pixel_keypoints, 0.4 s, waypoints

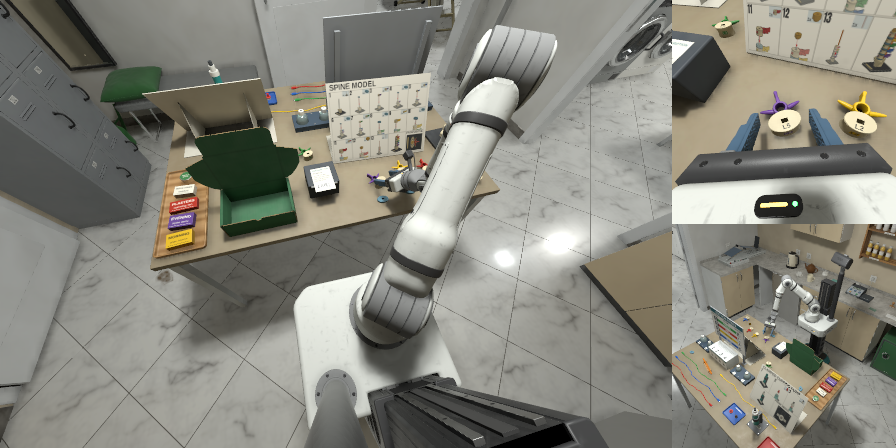R 190 -182 878, -47 -25 85, 81 -50 30, 67. Base. Head -13 59. Camera 717, 0 -51 -86

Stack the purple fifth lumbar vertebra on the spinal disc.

R564441546536444541551429540
